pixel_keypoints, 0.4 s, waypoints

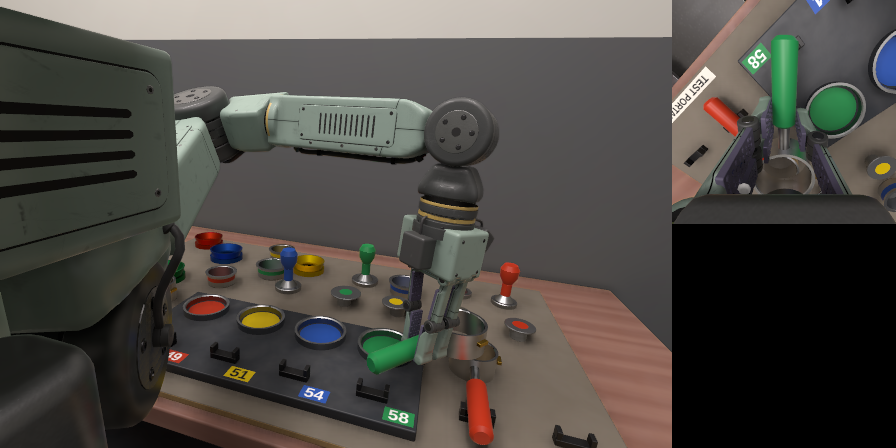R 105 141 444, -12 96 24, -53 -26 81, 23. Base. Camera 336, 6 -96 -27

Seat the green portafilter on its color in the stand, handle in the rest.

R563529514564675525538664475 B499500500
